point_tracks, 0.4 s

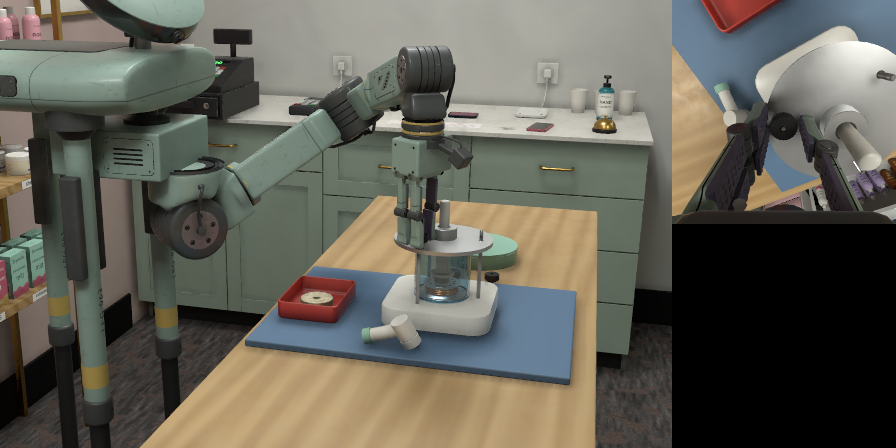R 128 11 1387, 0 96 29, 69 -21 70, 31. Base. Camera 564, 0 -96 -28
0: (421.0, 153.2, 1.353)
1: (408.1, 233.6, 1.369)
2: (429.0, 226.4, 1.405)
base: (0.000, 0.000, 0.000)

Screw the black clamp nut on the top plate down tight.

0: (420.7, 152.7, 1.352)
1: (422.7, 234.5, 1.363)
2: (414.4, 224.7, 1.411)
